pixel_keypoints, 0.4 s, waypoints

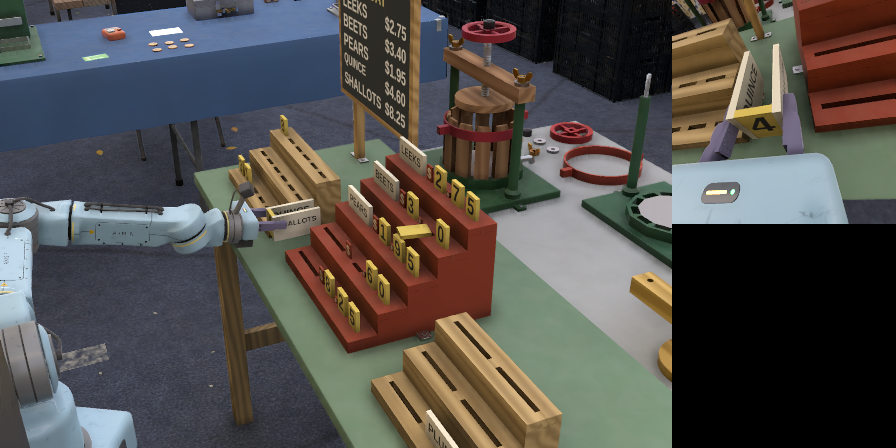R -116 -1 1714, 92 -5 39, 37 44 -82, 48. Base. Camera 893, -3 -88 -48

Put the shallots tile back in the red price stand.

R388517506441506496445516515 B500500500
